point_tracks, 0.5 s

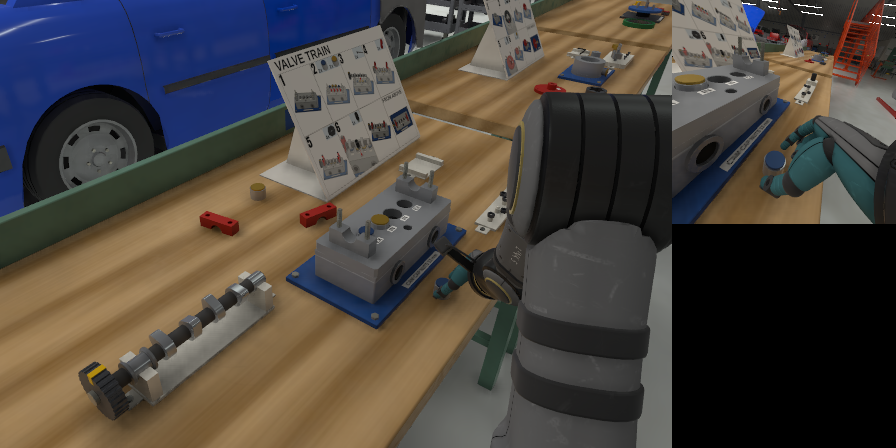R 177 96 789, -48 51 72, 58 -44 69, 28, tips 13 12 104, 13 68 105, 5 37 63. Base. Camera 1388, 3 -83 -56
0: (499.9, 247.7, 0.702)
1: (439.6, 291.0, 0.772)
2: (452.4, 275.2, 0.806)
3: (0.013, 0.012, 0.104)
4: (0.013, 0.068, 0.105)
5: (0.005, 0.037, 0.063)
base: (0.000, 0.000, 0.000)

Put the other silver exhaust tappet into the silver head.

0: (498.9, 248.2, 0.704)
1: (440.5, 289.1, 0.778)
2: (449.9, 277.5, 0.803)
3: (0.013, 0.023, 0.104)
4: (0.013, 0.057, 0.105)
